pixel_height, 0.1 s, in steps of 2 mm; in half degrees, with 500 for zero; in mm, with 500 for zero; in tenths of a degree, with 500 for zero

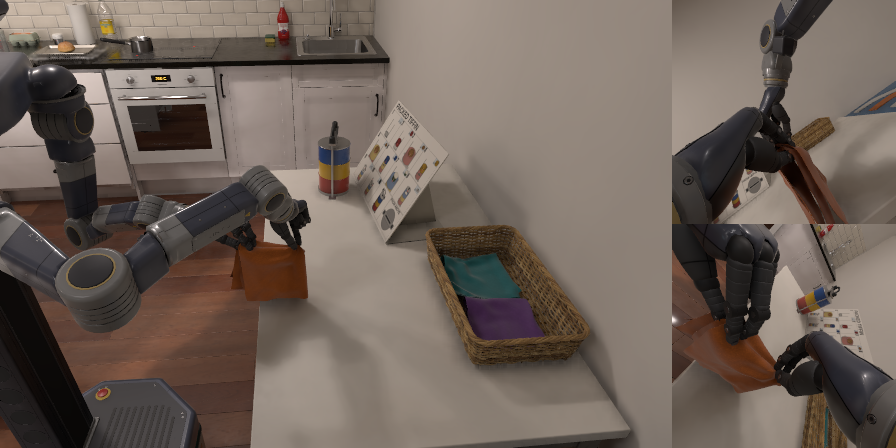R -90 601 825, 29 96 3, -8 0 100, 0, tips 17 45 122, 24 55 125, 6 55 125, -10 43 56, -22 41 51. L -190 598 817, 77 61 -18, -60 79 12, 0, tips 15 -37 125, 24 -50 126, 9 -51 126, -10 -43 56, -22 -42 51. Base. Camera 1604, 0 55 83, 100 0 0

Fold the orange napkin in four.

R293246497498500500500t500514494i498492497m499492496r500500500l501500501 L247247498495500500500t502475490i497511495m496512493r500501500l501501501 B500500500
